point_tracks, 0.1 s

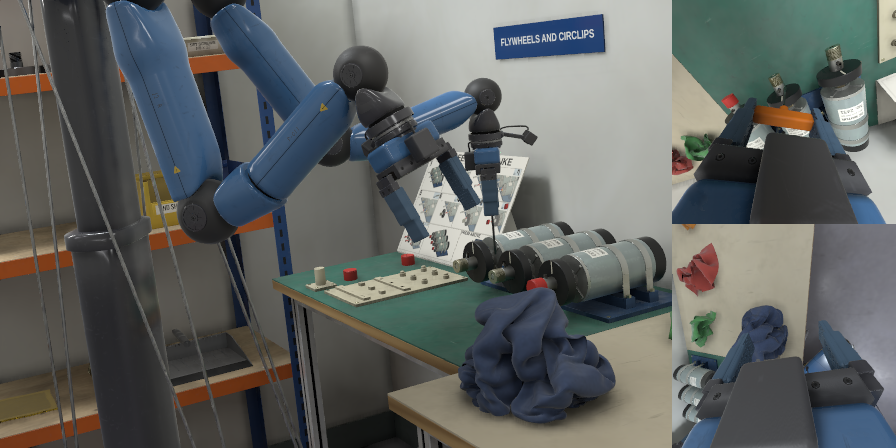R 146 -12 1257, 51 86 -1, -73 42 -53, 94. L 318 -37 1898, 11 98 18, 18 -20 96, 75. Camera 562, -11 -98 -18
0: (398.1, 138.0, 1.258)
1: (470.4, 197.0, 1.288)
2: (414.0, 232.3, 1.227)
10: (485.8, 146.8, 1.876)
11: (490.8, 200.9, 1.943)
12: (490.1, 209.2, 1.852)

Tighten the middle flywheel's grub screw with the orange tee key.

0: (398.5, 138.2, 1.258)
1: (470.7, 197.2, 1.288)
2: (414.4, 232.5, 1.227)
10: (493.5, 147.6, 1.867)
11: (498.5, 202.6, 1.929)
12: (497.8, 209.8, 1.846)
